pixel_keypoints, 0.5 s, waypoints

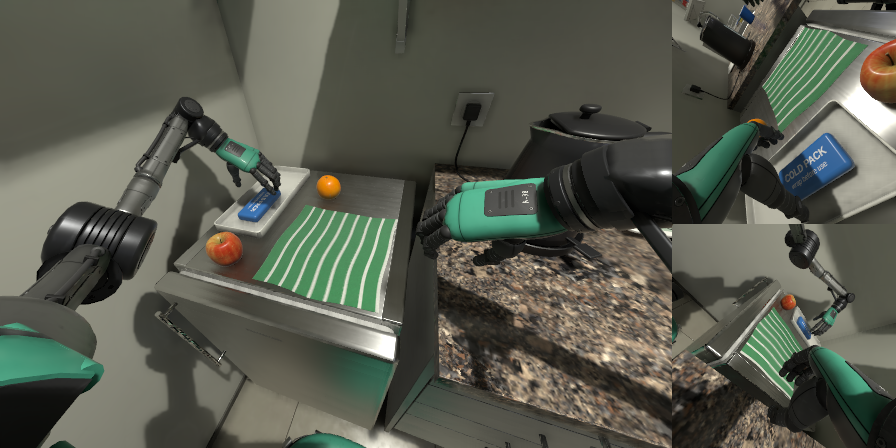R 170 43 316, 17 48 86, -93 -20 30, 44, tips 15 17 124, 21 76 126, 4 76 125, -12 77 122, -28 79 109. L -230 -106 641, 7 55 84, -96 -19 20, 96, tips 15 11 123, 21 -104 125, 4 -105 125, -13 -106 122, -28 -103 103. Base. Camera 1263, -5 -75 -66

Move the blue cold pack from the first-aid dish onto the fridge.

R655475501642551503596536499t500500500i500500500m500500500r500500500l500500500 L407421563413461547434467561t500477501i500523501m500524500r500524500l501517507 B500500500
